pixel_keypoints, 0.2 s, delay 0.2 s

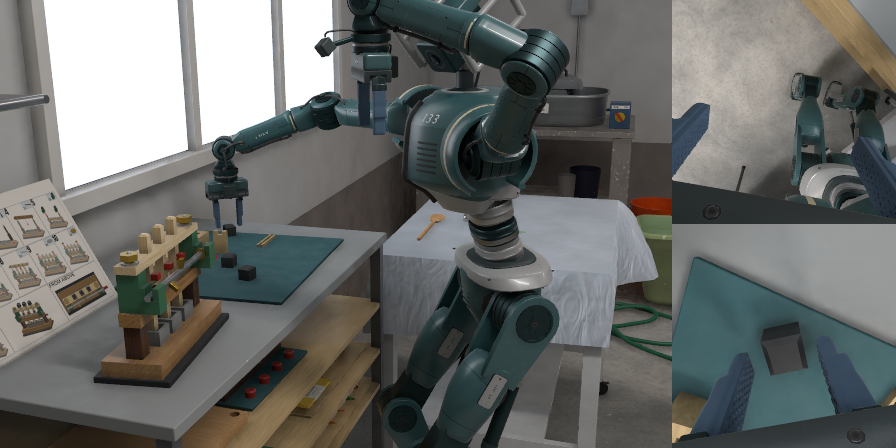R -298 -4 2216, 3 97 26, 93 -12 35, 50. L 61 -176 1386, 2 97 26, -17 -25 95, 110. Base. Camera 613, -2 -97 -26

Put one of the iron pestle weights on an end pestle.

R391443502381507502405503502 L533243500 B500500500
